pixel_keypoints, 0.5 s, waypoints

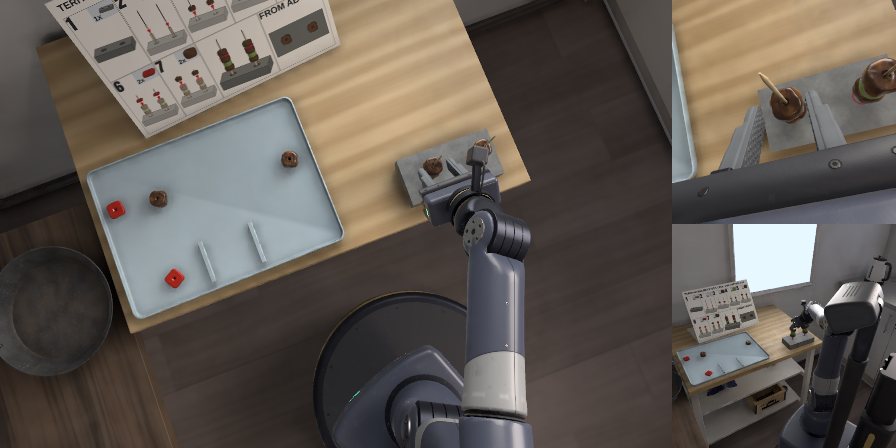R 171 -89 935, -20 -49 85, 94 -34 2, 40. Base. Camera 1869, -1 -12 -99

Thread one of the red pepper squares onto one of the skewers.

R589520456542479460578455461 B500500500
